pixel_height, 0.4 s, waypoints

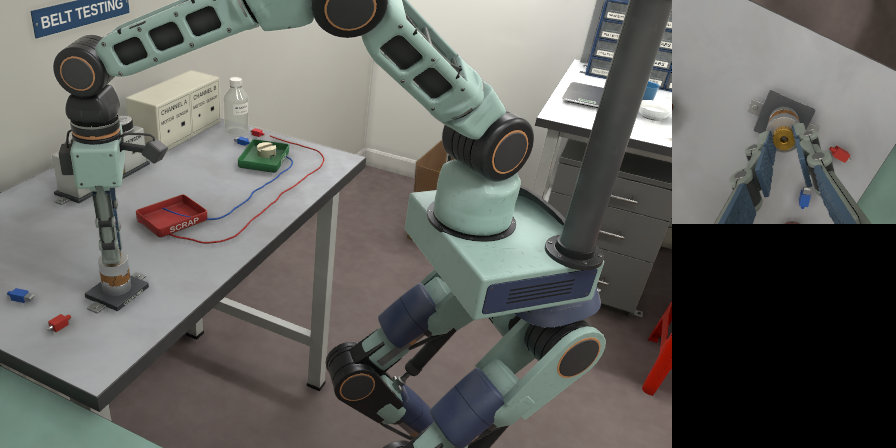R -308 567 830, -1 100 0, 21 0 -98, 23. Base. Camera 659, 3 52 85, 100 -6 0

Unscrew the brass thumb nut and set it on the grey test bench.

R110243092500415500495 B500500500
